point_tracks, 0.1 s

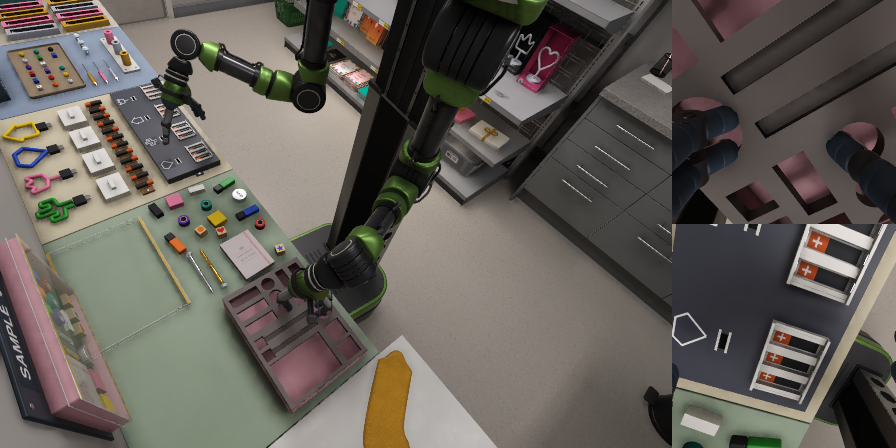R -462 -295 1080, -16 57 80, 44 -68 58, 126, tips 0 -75 146, 12 74 147, -12 74 147. L -78 200 855, -17 59 79, -98 -9 -15, 53, tips 0 35 145, 12 -35 147, -12 -35 147. Base. Camera 1730, 16 -57 -80
0: (174.4, 91.0, 0.984)
1: (165.1, 138.7, 1.038)
2: (198.5, 113.3, 1.122)
3: (0.000, -0.075, 0.146)
4: (0.012, 0.074, 0.147)
5: (-0.012, 0.074, 0.147)
10: (308.3, 283.7, 0.760)
11: (287.4, 305.7, 0.849)
12: (317.6, 307.3, 0.860)
13: (0.000, 0.035, 0.145)
14: (0.012, -0.035, 0.147)
15: (-0.012, -0.035, 0.147)
base: (0.000, 0.000, 0.000)

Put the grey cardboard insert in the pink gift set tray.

0: (174.3, 91.1, 0.984)
1: (165.0, 138.8, 1.038)
2: (198.4, 113.3, 1.122)
10: (311.0, 282.6, 0.764)
11: (293.1, 304.7, 0.854)
12: (317.0, 305.9, 0.863)
13: (0.000, 0.023, 0.143)
14: (0.012, -0.025, 0.146)
15: (-0.012, -0.026, 0.146)
